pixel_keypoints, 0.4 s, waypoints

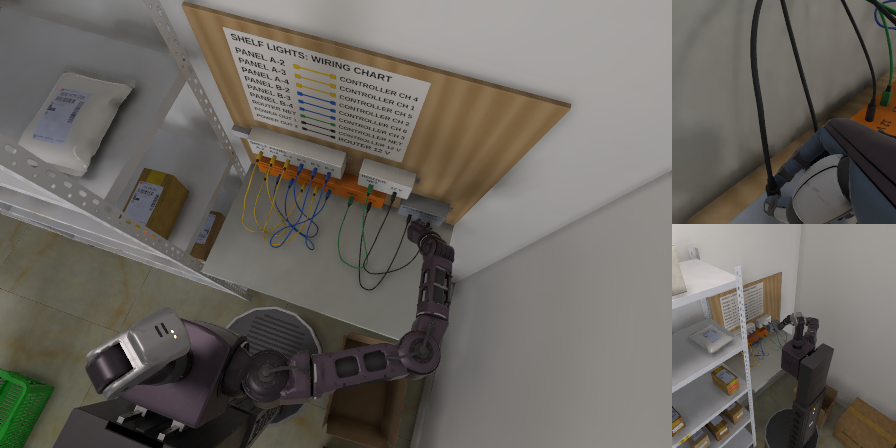R 276 15 1088, 55 -34 76, -83 -14 54, 2, tips 11 29 104, 14 48 106, 6 38 54, -8 36 48, -18 35 44. Base. Camera 1977, 1 -33 -94

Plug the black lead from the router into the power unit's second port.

R574527499591505503586504498t502515495i502484493m500500499r500500500l500500500 B500500500
